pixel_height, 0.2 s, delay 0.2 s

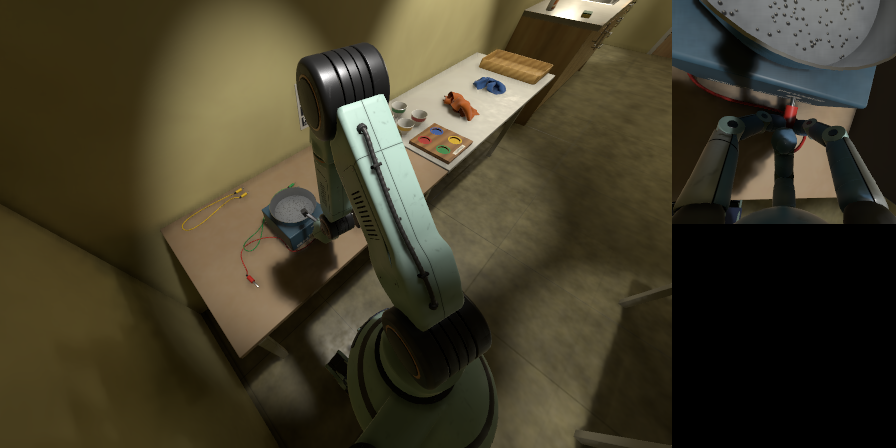R -54 722 474, -22 87 44, 87 -2 49, 14, tips 0 -6 138, 2 18 145, 18 -10 95. Base. Camera 772, 0 82 58, 100 0 0

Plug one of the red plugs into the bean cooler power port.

R320231049502500497486t500508495i499485497m500500501 B500500500
